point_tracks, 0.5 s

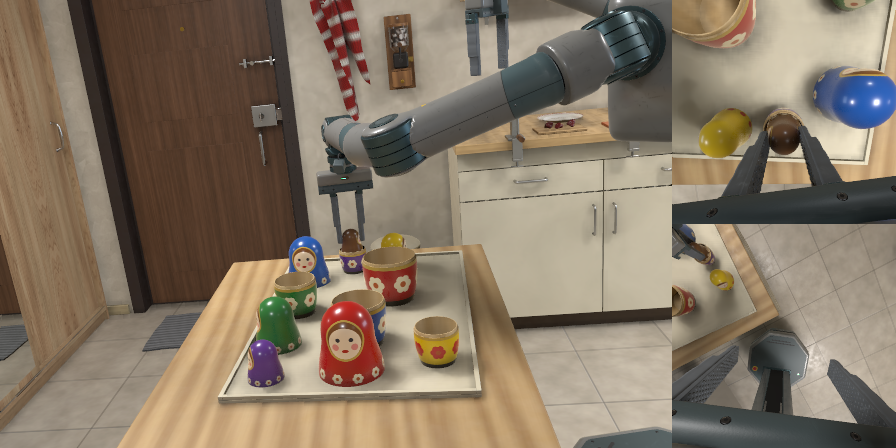R 374 -381 1632, 11 95 29, 64 -29 71, 128. L 36 30 1636, 11 95 29, -99 12 -2, 42. Base. Camera 1461, -11 -95 -29
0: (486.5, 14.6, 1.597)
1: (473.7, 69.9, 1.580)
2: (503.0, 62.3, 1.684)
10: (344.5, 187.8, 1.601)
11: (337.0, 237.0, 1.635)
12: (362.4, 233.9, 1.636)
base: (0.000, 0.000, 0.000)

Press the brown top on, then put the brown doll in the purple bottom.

0: (486.6, 14.6, 1.597)
1: (473.7, 69.9, 1.580)
2: (503.0, 62.3, 1.684)
10: (344.7, 188.2, 1.602)
11: (330.9, 238.1, 1.635)
12: (368.8, 233.5, 1.637)
